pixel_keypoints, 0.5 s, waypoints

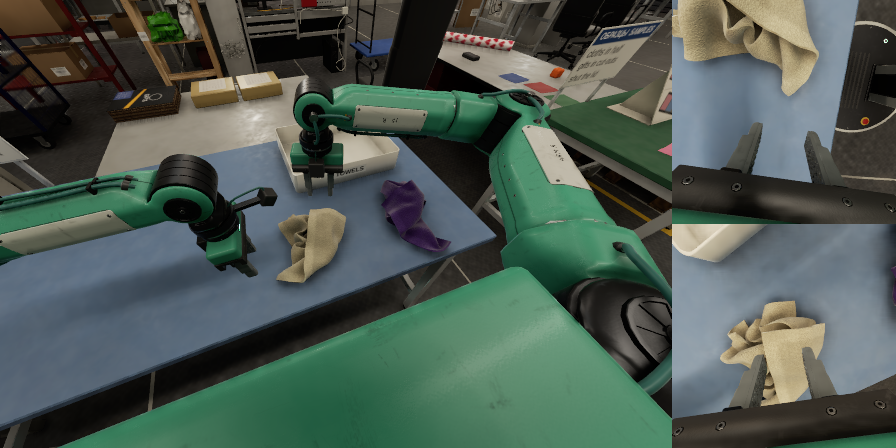R -40 -86 568, 0 62 79, 100 2 -1, 40. L -180 75 470, 10 59 80, 27 76 -59, 48. Base. Head -20 52. Camera 534, 0 -61 -79

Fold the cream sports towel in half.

R471400558465457548487458549 L416516616435581590442542585 B500500500
